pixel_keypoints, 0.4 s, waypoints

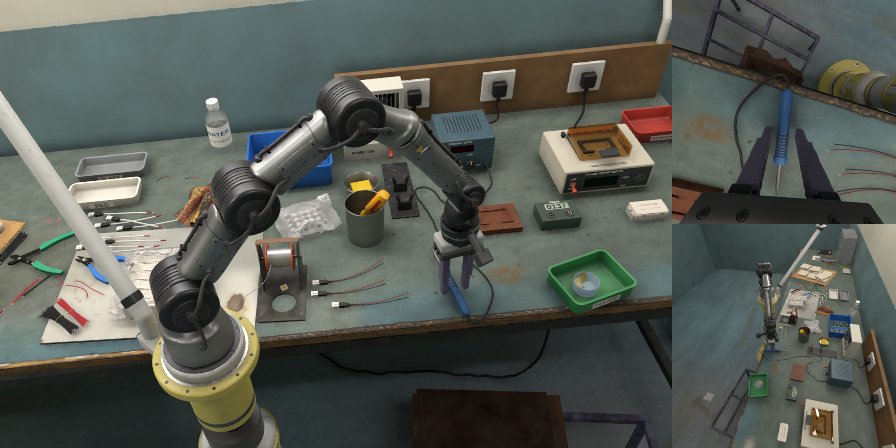R 230 118 1188, 7 73 68, -96 23 -15, 33. Camera 942, -7 -73 -68

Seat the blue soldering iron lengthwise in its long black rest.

R620531508629590507604600508
